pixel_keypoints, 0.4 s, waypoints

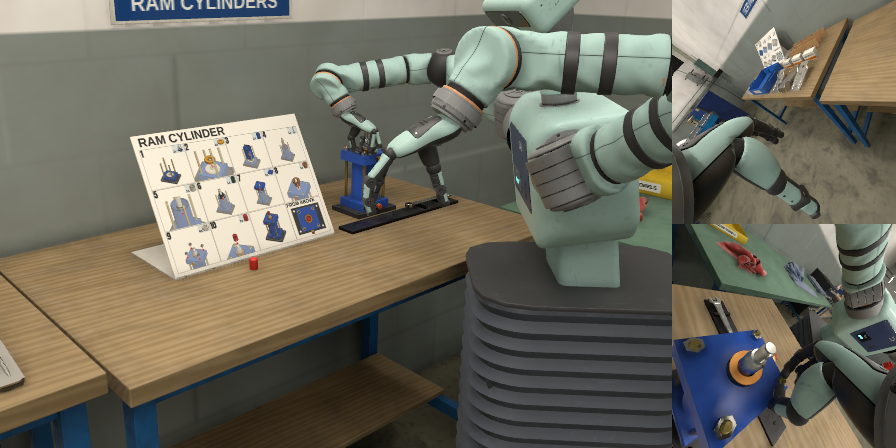R 71 -169 1760, -1 94 33, 89 16 -43, 3, tips 15 28 90, 16 50 92, 5 38 53. L 89 -28 895, -1 94 33, 96 -7 25, 81, tips 13 10 103, 18 -89 104, 3 -90 105. Base. Camera 576, 1 -94 -33

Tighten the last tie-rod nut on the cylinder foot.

R528325500522395501532398499t500496500i500504500m500499501 L574323501606461501532469501 B500500500
